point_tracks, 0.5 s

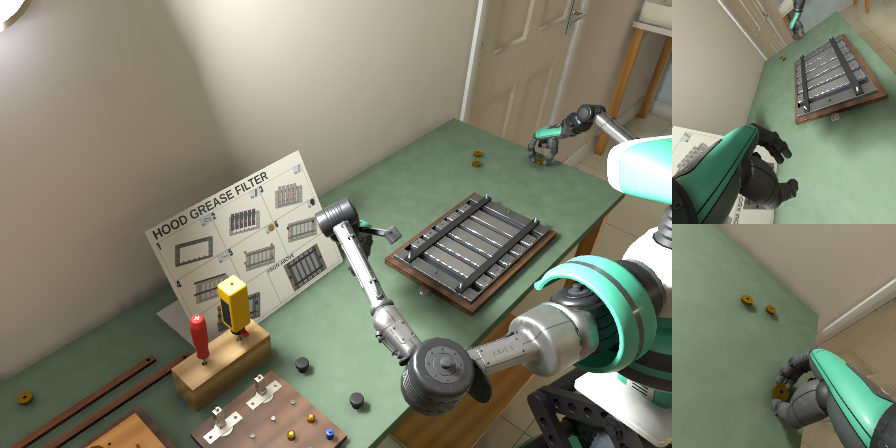R 638 -200 1829, 0 78 62, -72 -44 54, 19, tips 15 30 124, 24 65 125, 6 63 125, -10 40 61, -21 40 55. L 46 83 1244, -2 78 62, -33 58 -74, 30, tips 15 -24 124, 24 -69 125, 6 -69 125, -10 -40 66, -21 -39 60. Base. Camera 991, 1 -78 -62
0: (548.2, 124.8, 1.754)
1: (545.1, 161.2, 1.819)
2: (533.8, 156.5, 1.840)
3: (0.015, 0.030, 0.124)
4: (0.024, 0.065, 0.125)
5: (0.006, 0.063, 0.125)
6: (-0.010, 0.040, 0.061)
7: (-0.021, 0.040, 0.055)
10: (359.4, 217.5, 1.169)
11: (353.1, 269.5, 1.226)
12: (360.1, 254.7, 1.263)
13: (0.015, -0.024, 0.124)
14: (0.024, -0.069, 0.125)
15: (0.006, -0.069, 0.125)
16: (-0.010, -0.040, 0.066)
17: (-0.021, -0.039, 0.060)
base: (0.000, 0.000, 0.000)

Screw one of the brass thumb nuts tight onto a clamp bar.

0: (553.0, 113.3, 1.669)
1: (547.5, 150.5, 1.740)
2: (539.2, 148.5, 1.748)
3: (0.016, 0.042, 0.122)
4: (0.023, 0.059, 0.123)
5: (0.006, 0.058, 0.123)
6: (-0.010, 0.041, 0.057)
7: (-0.021, 0.041, 0.051)
10: (359.4, 217.5, 1.169)
11: (353.0, 269.6, 1.225)
12: (360.1, 254.7, 1.262)
14: (0.024, -0.068, 0.125)
17: (-0.021, -0.039, 0.059)
